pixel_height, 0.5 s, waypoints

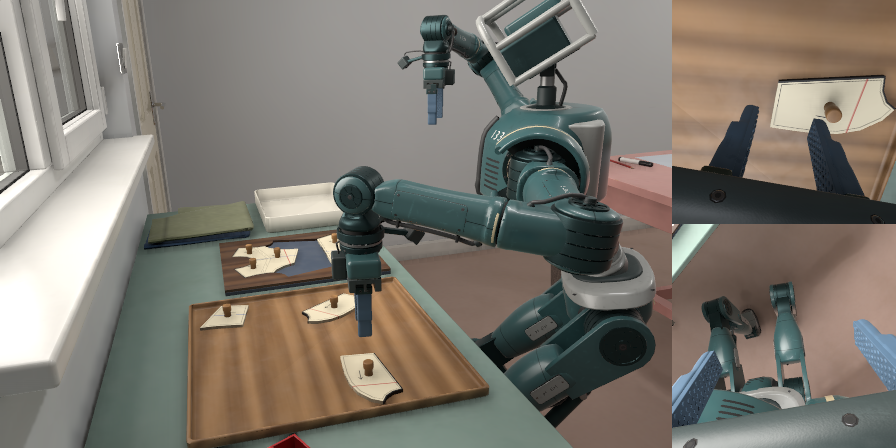R 241 201 1466, 0 100 0, 29 0 96, 110. L 23 420 807, 0 100 1, 5 1 -100, 42. Base. Camera 495, -1 31 95, 100 5 0

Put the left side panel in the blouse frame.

R435115294 L367346057499500500500 B500500500
